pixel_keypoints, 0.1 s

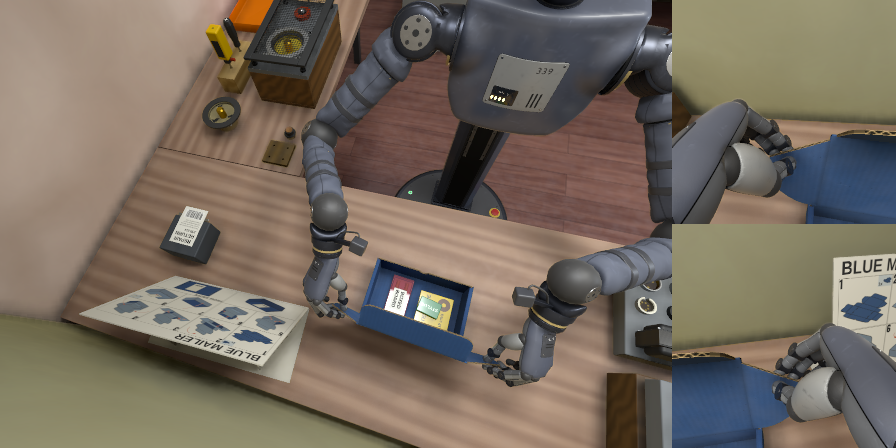R 13 182 725, 47 67 58, -71 68 -21, 0, tips 16 44 121, 23 55 125, 4 57 124, -13 58 121, -28 55 109. L 299 266 656, -44 41 80, -11 -91 40, 0, tips 16 -45 121, 21 -55 125, 4 -57 125, -13 -56 121, -28 -54 109. Base. Camera 929, -11 -39 -91

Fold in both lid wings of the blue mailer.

R483568508511618501504626503t504530482i497479490m500489495r501496499l500500500 L704679516647690506652705507t505469481i498523489m501512494r501503499l500500500 B500500500
